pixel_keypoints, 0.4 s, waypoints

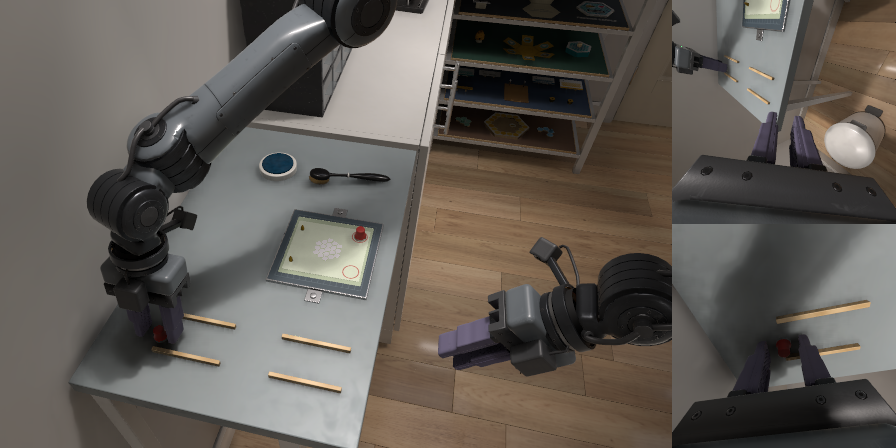R -248 145 720, -4 80 59, 97 16 -16, 38. L 144 152 616, -71 38 60, 68 59 43, 20. Base. Camera 641, 0 -69 -72

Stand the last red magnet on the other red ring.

R308555499317650495329654504 L713647499628699499608675499
